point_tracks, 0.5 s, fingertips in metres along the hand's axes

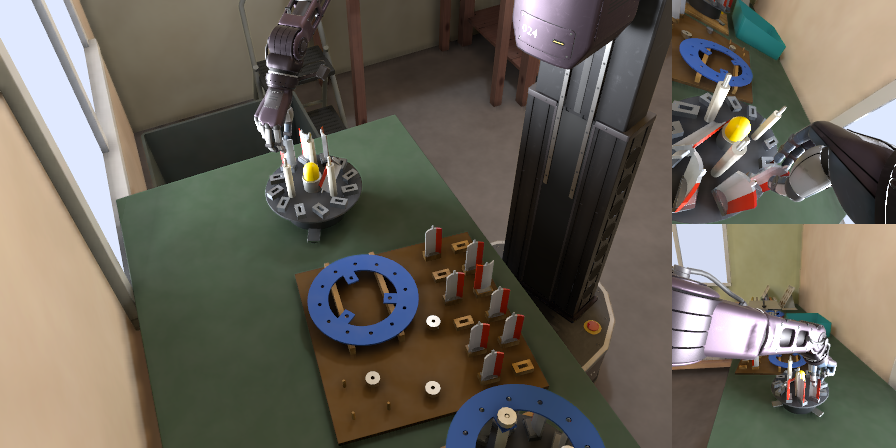R -109 -167 1334, 9 69 72, -43 68 -59, 15, tips 12 25 105, 20 53 105, 5 53 105, -9 34 54, -18 34 48. Base. Camera 1853, -9 -68 -73
0: (273.4, 94.8, 1.247)
1: (286.5, 137.6, 1.344)
2: (278.4, 147.8, 1.324)
3 thumb: (0.012, 0.025, 0.105)
4 index: (0.020, 0.053, 0.105)
5 middle: (0.005, 0.053, 0.105)
6 ring: (-0.009, 0.034, 0.054)
7 little: (-0.018, 0.034, 0.048)
base: (0.000, 0.000, 0.000)

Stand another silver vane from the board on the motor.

0: (278.2, 80.0, 1.206)
1: (291.2, 125.2, 1.303)
2: (283.4, 135.7, 1.282)
3 thumb: (0.012, 0.025, 0.104)
4 index: (0.020, 0.053, 0.106)
6 ring: (-0.008, 0.033, 0.055)
7 little: (-0.018, 0.034, 0.049)
